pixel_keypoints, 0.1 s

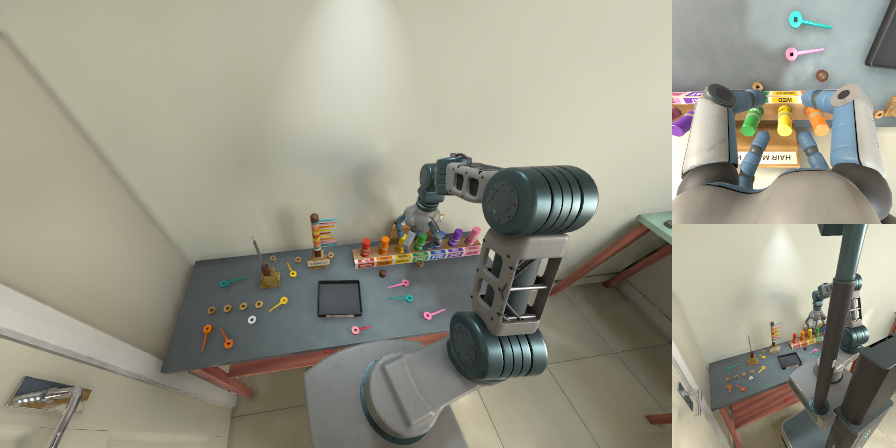R 262 54 800, 0 67 74, -79 -45 42, 69, tips 0 -44 157, 44 0 158, 0 44 157, -44 0 158. Base. Camera 788, 0 -68 -73

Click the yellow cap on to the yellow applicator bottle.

R589492471593541470565519476t500500500i500500500m500501500r499500500 B500500500
